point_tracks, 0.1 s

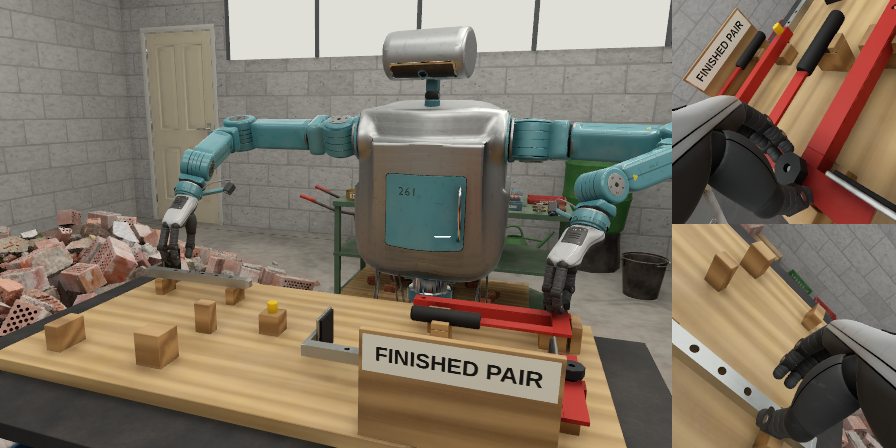R -352 73 1180, 0 98 22, -34 20 -92, 36, tips 15 22 124, 21 72 125, 4 73 125. L 402 139 930, 1 97 23, 70 -16 70, 39, tips 16 -20 124, 21 -74 126, 4 -74 125. Base. Camera 1222, 0 -98 -22
0: (177.2, 203.1, 1.154)
1: (187.8, 251.9, 1.206)
2: (172.8, 258.2, 1.155)
3: (0.015, 0.022, 0.124)
4: (0.021, 0.072, 0.125)
5: (0.004, 0.073, 0.125)
10: (565.7, 235.4, 0.903)
11: (565.7, 295.9, 0.951)
12: (552.7, 304.8, 0.910)
13: (0.016, -0.020, 0.124)
14: (0.021, -0.074, 0.126)
15: (0.004, -0.074, 0.125)
base: (0.000, 0.000, 0.000)

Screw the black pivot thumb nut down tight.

0: (177.2, 203.0, 1.154)
1: (187.8, 251.9, 1.206)
2: (172.7, 258.2, 1.155)
4: (0.022, 0.072, 0.125)
5: (0.004, 0.073, 0.126)
10: (565.6, 235.4, 0.903)
11: (559.0, 294.9, 0.956)
12: (559.2, 306.1, 0.903)
